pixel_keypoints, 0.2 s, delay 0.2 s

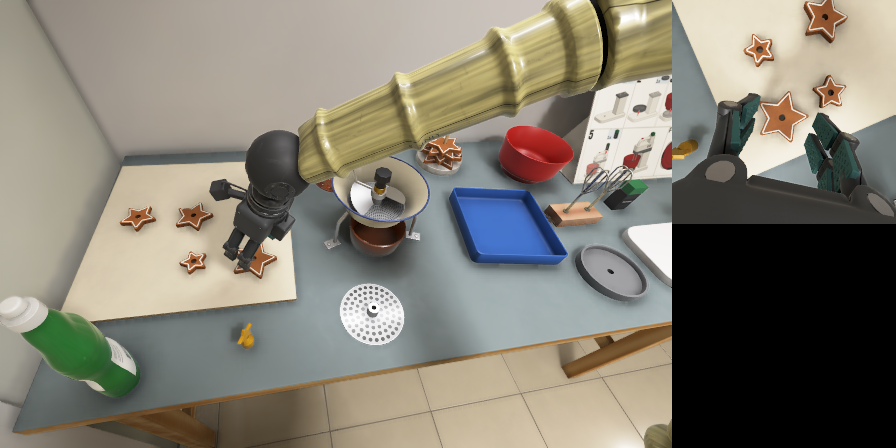R -156 34 580, -37 47 80, 47 -65 60, 70. Base. Camera 555, 8 -65 -76

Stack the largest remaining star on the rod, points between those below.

R429485518401557516431508515 B500500500
